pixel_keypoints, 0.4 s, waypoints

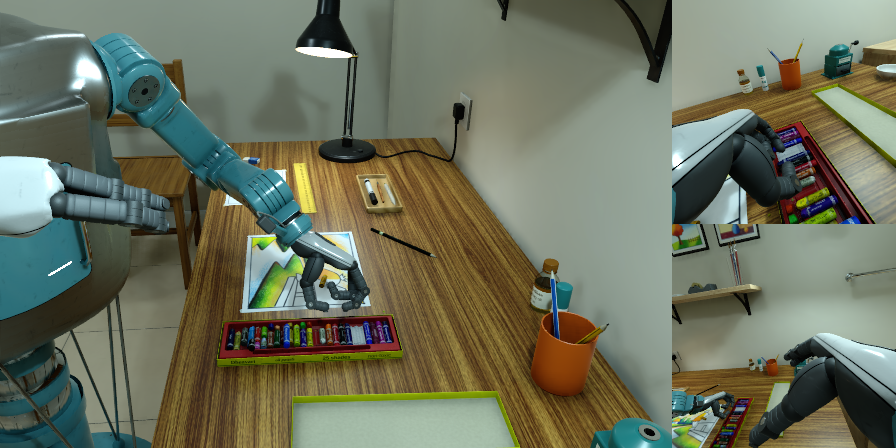R -198 -7 454, 23 18 96, 97 -6 -22, 96, tips 15 -12 123, 21 106 124, 4 106 125. L -1 144 905, 3 100 -4, -99 3 -11, 9, tips 18 -30 106, 18 -64 108, 6 -43 74. Camera 591, 1 -88 -47

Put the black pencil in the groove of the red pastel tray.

R134428500 L539466552524563595541560604t500501500i500500500m500500500
